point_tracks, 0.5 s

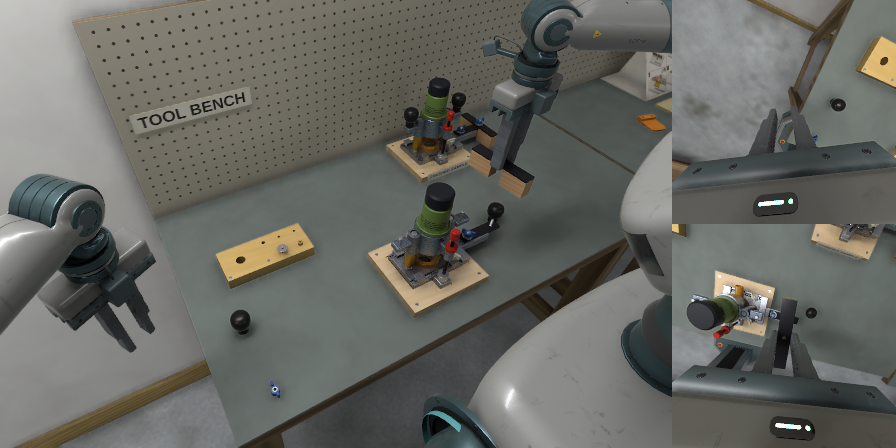R 328 -127 852, 0 70 71, 81 -41 41, 25. L -304 167 663, 0 70 71, 52 -61 60, 26. Base. Camera 761, 0 -70 -71
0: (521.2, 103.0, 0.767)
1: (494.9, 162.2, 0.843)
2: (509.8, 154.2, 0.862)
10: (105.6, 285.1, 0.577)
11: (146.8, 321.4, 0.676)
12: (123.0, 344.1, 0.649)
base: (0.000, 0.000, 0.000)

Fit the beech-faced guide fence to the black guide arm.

0: (516.1, 155.8, 0.862)
1: (496.2, 202.4, 0.943)
2: (503.4, 199.3, 0.950)
10: (105.6, 285.1, 0.577)
11: (146.9, 321.4, 0.676)
12: (123.1, 344.1, 0.649)
